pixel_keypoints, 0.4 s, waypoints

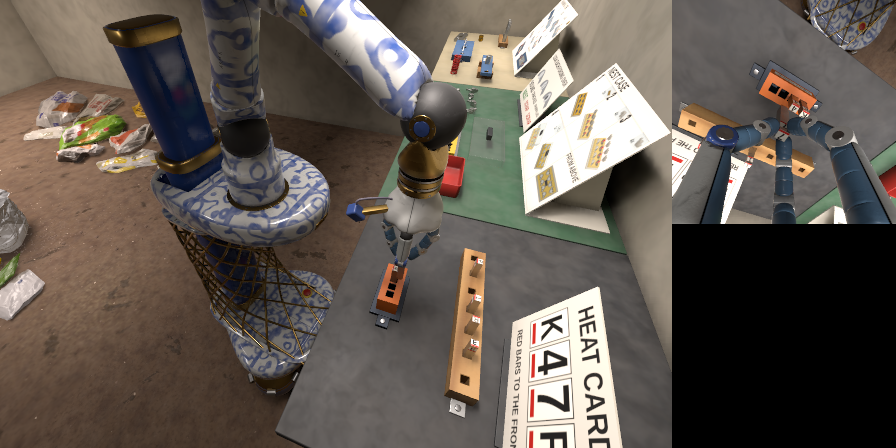R 119 53 535, 2 71 70, 34 -67 66, 10, tips 0 -14 146, 11 6 146, -11 6 146. Base. Camera 558, -1 -71 -71

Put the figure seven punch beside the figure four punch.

R570481519559561523561548509t500507497i491495495m509495495
